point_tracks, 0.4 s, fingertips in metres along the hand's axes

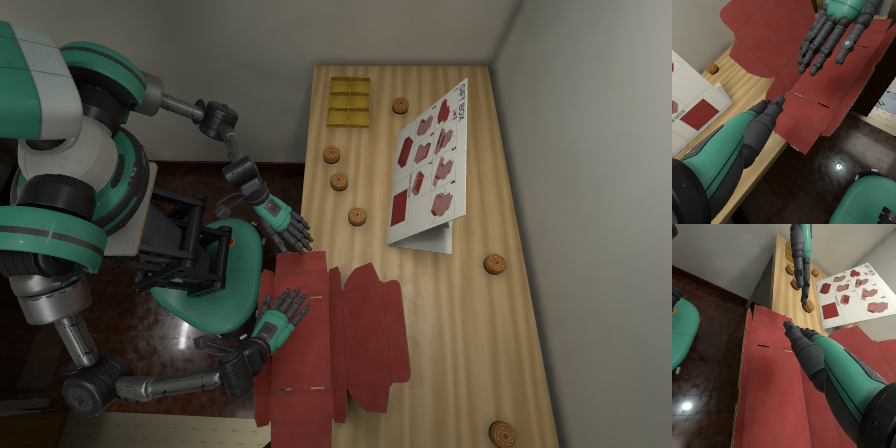R -149 262 854, 4 40 92, 40 -84 35, 29, tips 55 104 75, 26 141 101, 4 154 102, -18 144 97, -40 123 85. L -174 33 940, -21 49 85, -88 -47 5, 30, tips 56 -104 75, 27 -143 97, 5 -153 102, -18 -145 97, -40 -122 85. Base. Camera 1758, -3 -40 -92
0: (264.1, 321.5, 0.744)
1: (270.5, 337.4, 0.846)
2: (279.5, 318.9, 0.863)
3 thumb: (0.055, 0.104, 0.075)
4 index: (0.026, 0.141, 0.101)
5 middle: (0.004, 0.154, 0.102)
6 ring: (-0.018, 0.144, 0.097)
7 little: (-0.040, 0.123, 0.085)
10: (274.1, 212.8, 0.838)
11: (263.6, 230.9, 0.941)
12: (279.5, 239.4, 0.939)
13 thumb: (0.056, -0.104, 0.075)
14 index: (0.027, -0.143, 0.097)
15 middle: (0.005, -0.153, 0.102)
16 ring: (-0.018, -0.145, 0.097)
17 little: (-0.040, -0.122, 0.085)
base: (0.000, 0.000, 0.000)

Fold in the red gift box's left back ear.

0: (266.7, 337.1, 0.740)
1: (274.0, 349.9, 0.843)
2: (282.5, 331.3, 0.858)
4 index: (0.026, 0.142, 0.099)
6 ring: (-0.017, 0.144, 0.097)
7 little: (-0.040, 0.122, 0.085)
10: (278.5, 224.4, 0.824)
11: (266.0, 242.1, 0.925)
12: (282.6, 249.8, 0.925)
14 index: (0.026, -0.143, 0.097)
16 ring: (-0.018, -0.144, 0.098)
base: (0.000, 0.000, 0.001)
